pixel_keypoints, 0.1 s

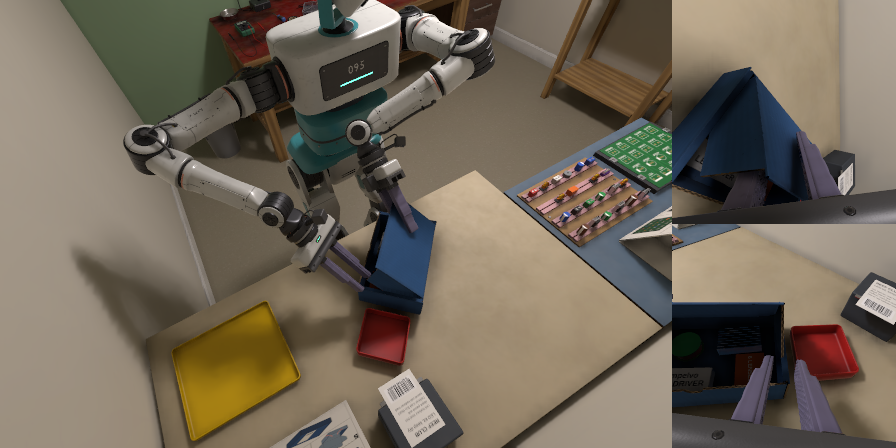R 59 132 794, 72 63 30, -47 75 -46, 28. L 178 7 841, 47 87 13, 31 -3 -95, 33. Base. Camera 824, -10 -59 -80

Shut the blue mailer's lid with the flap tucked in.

R494546509534579511525604510 L548440501574504506565503498 B500500500
